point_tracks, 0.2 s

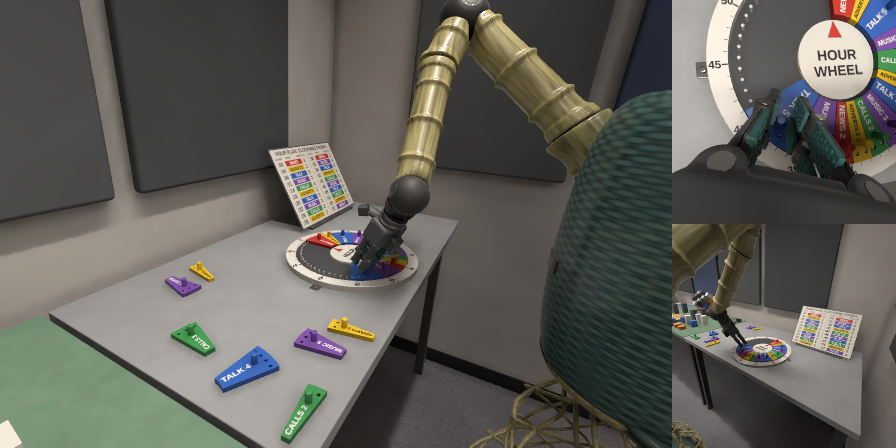R 73 95 859, -36 68 64, 76 -18 63, 19. Camera 417, 5 -94 -33
0: (384.5, 228.7, 0.782)
1: (357.9, 261.5, 0.846)
2: (368.5, 257.8, 0.871)

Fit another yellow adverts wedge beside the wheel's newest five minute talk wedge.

0: (384.8, 225.5, 0.779)
1: (358.0, 258.7, 0.843)
2: (368.6, 255.0, 0.868)
